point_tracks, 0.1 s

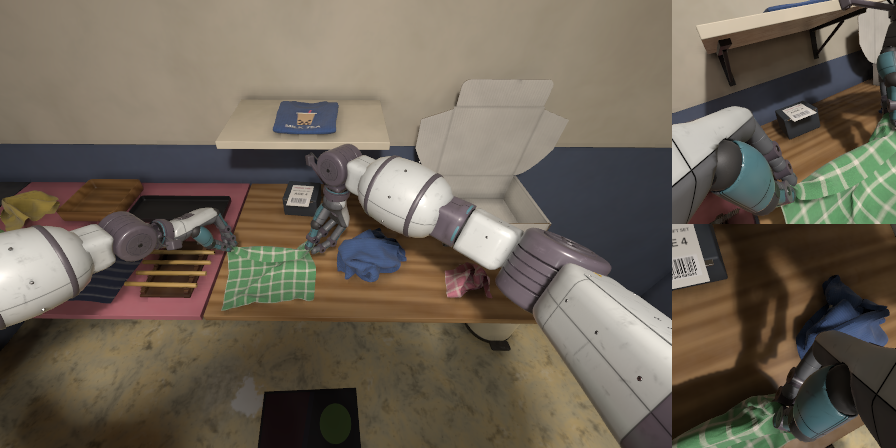R -64 56 838, -59 79 19, 59 25 77, 0, tips 20 48 154, 31 62 155, 6 60 154. L -297 54 832, 38 56 73, -22 82 -52, 0, tips 21 -49 154, 31 -64 155, 6 -61 154. Base. Head 0 43. Camera 1505, 0 -73 -68
0: (337.6, 208.6, 0.815)
1: (309.7, 242.3, 0.830)
2: (314.3, 243.8, 0.846)
3: (0.020, 0.048, 0.154)
4: (0.031, 0.062, 0.155)
5: (0.006, 0.060, 0.154)
10: (195.8, 217.2, 0.744)
11: (225.5, 245.6, 0.827)
12: (228.4, 239.4, 0.838)
13: (0.021, -0.049, 0.154)
14: (0.031, -0.064, 0.155)
15: (0.006, -0.061, 0.154)
base: (0.000, 0.000, 0.000)
head: (-0.001, 0.752)

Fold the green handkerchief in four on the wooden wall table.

0: (337.6, 210.7, 0.822)
1: (309.9, 244.0, 0.838)
2: (314.5, 245.4, 0.853)
3: (0.022, 0.064, 0.148)
4: (0.029, 0.051, 0.150)
5: (0.007, 0.056, 0.152)
10: (195.7, 221.5, 0.743)
11: (225.9, 247.8, 0.830)
12: (228.6, 241.3, 0.840)
13: (0.023, -0.066, 0.147)
14: (0.029, -0.051, 0.150)
15: (0.007, -0.057, 0.152)
head: (-0.003, 0.752)
